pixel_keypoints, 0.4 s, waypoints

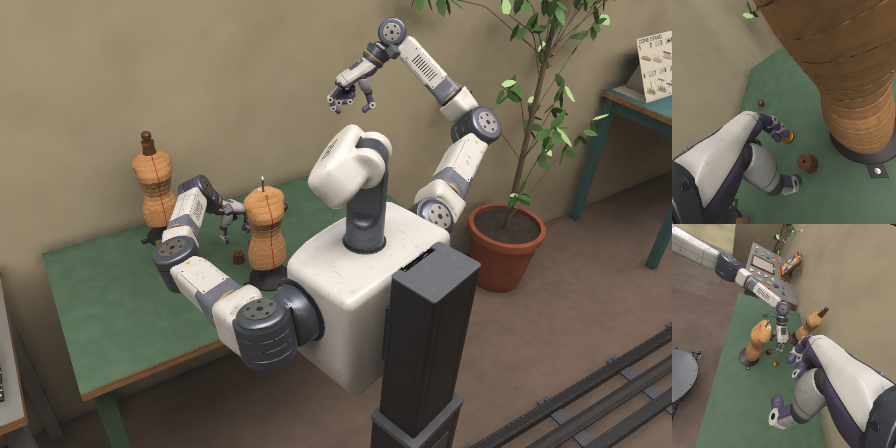R 40 -288 1468, 1 88 47, -99 7 -11, 34, tips 15 12 111, 15 81 112, 6 43 74, -10 40 66, -22 39 59. L -293 29 1658, -1 81 59, -62 46 -64, 61, tips 15 -9 124, 24 -85 126, 6 -85 125, -10 -40 66, -22 -39 60. Base. Camera 1889, 1 -81 -59

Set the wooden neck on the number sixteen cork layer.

R515264500524333500506334500t500500500i500500500m500501499r500500500l500500500 L397478514392537516410520512t500500500i500499500m500500500r500500500l500500500
